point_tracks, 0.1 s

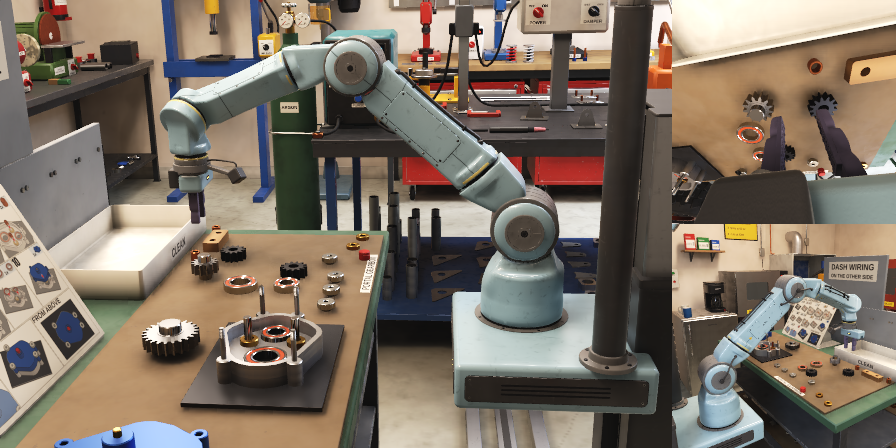R -268 -15 1571, 3 95 30, 7 -30 95, 33. Base. Camera 563, -3 -95 -30
0: (190.1, 153.8, 1.536)
1: (191.9, 219.3, 1.546)
2: (198.3, 211.3, 1.596)
base: (0.000, 0.000, 0.000)

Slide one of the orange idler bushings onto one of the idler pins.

0: (185.2, 160.4, 1.575)
1: (186.8, 224.2, 1.586)
2: (193.2, 216.2, 1.636)
